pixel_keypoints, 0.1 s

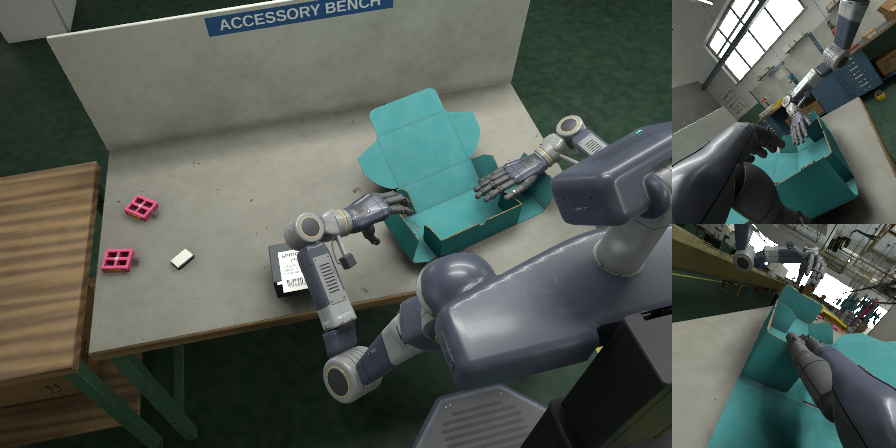R 461 -56 1466, -23 79 57, -90 4 -42, 28, tips 51 105 74, 26 143 97, 4 153 102, -17 145 97, -40 122 87. L 127 4 1263, 52 27 81, -69 69 21, 89, tips 15 4 124, 21 -99 126, 4 -101 126, -13 -100 121, -27 -96 107. Base. Camera 1172, -6 -60 -79

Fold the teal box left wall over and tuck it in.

R690416503680471506663473504t502495506m500500500r500500500l500502497 L527489511540528508566488509t500488500i500511500m500511500r500512500l500512502 B500500500
